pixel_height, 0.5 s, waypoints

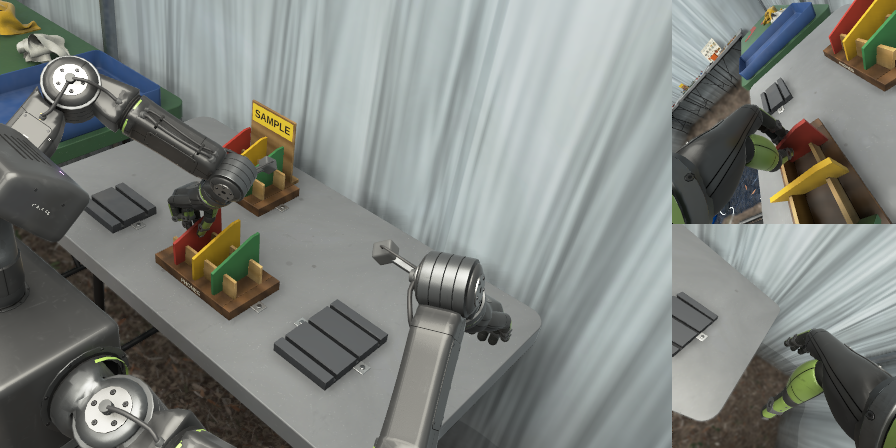R 239 702 677, 0 100 0, 66 0 75, 96, tips 15 -12 123, 21 106 124, 4 106 125, -13 107 122, -28 104 102. L -178 858 1101, -5 100 5, 73 7 -68, 0, tips 15 -38 124, 23 -54 126, 5 -54 125, -10 -43 56, -22 -42 51. Base. Camera 945, 6 60 80, 99 -11 0

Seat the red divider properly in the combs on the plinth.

R453349243 L198227086495500504499t505472487i497515494m500513493r500500500l500500500 B500500500
